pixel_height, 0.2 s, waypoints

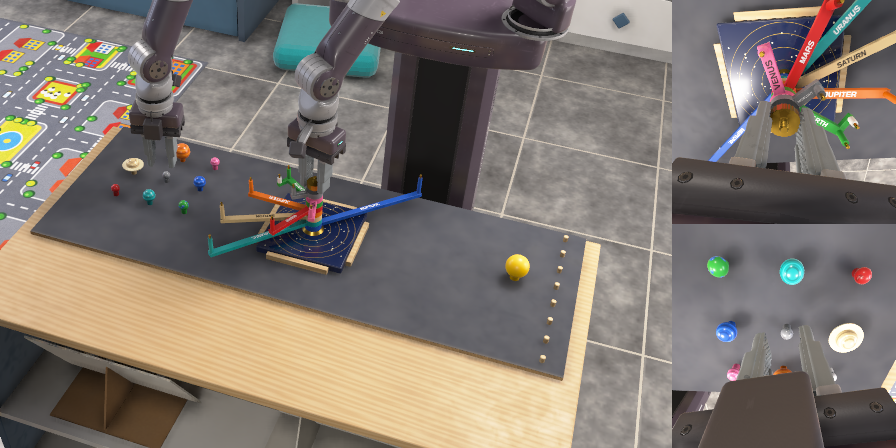R -298 1074 1379, 1 100 0, -100 1 7, 31. L 7 1014 1250, 0 100 0, -85 0 53, 27. Base. Camera 1156, 3 67 75, 100 -5 0

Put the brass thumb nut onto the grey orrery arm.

R161158082 L313181142500505501473 B500500500
